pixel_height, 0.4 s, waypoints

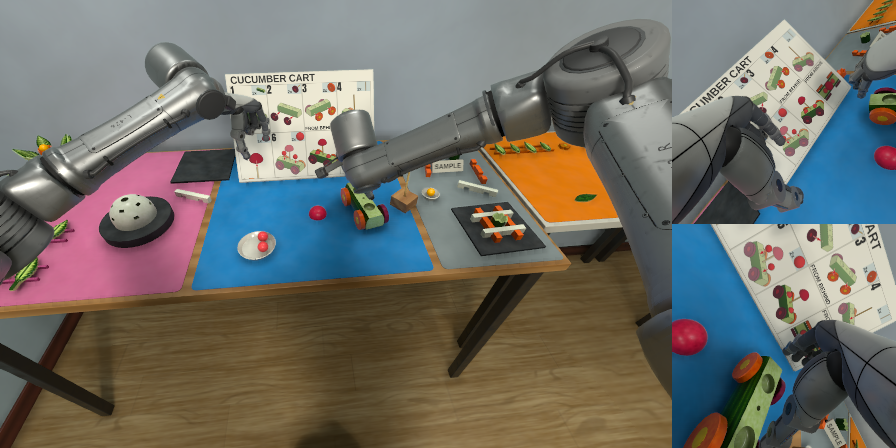R 58 471 625, 36 93 11, -31 1 95, 104, tips 9 -9 133, 25 112 135, 6 113 135, -11 113 131. L -189 371 640, 10 99 5, -41 9 -91, 39, tips 12 -13 134, 16 -89 136, 7 -47 80, -11 -43 71. Base. Camera 556, 0 71 71, 100 0 0

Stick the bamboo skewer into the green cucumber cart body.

R358169123500500500500t500499500i500500500m500500500r500500500 L256144185500500500500t500500500i500501500m500500500r500500499 B500500500
